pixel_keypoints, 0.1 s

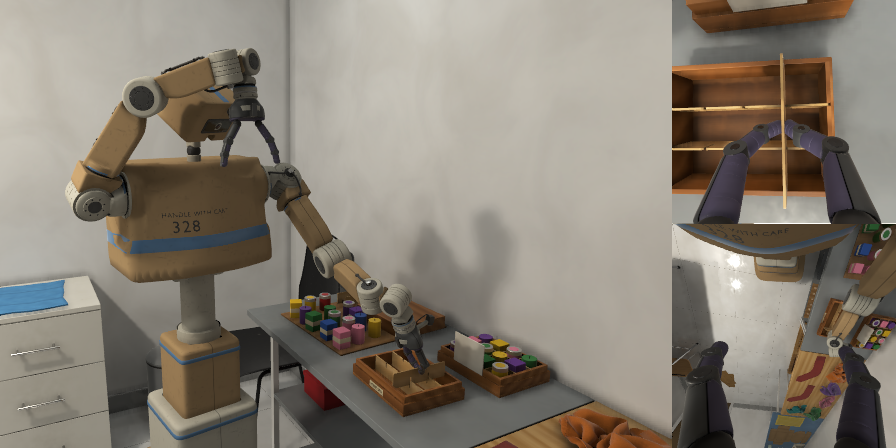R -212 -161 1388, 7 99 10, 80 -12 59, 126, tips 0 -74 146, 0 74 147. L 229 397 1524, 32 85 41, 47 24 -85, 0, tips 0 6 145, 0 -7 146. Base. Camera 781, 1 -98 -21

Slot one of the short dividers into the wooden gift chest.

R411330500 L570664500t500474483i500541468 B500500500
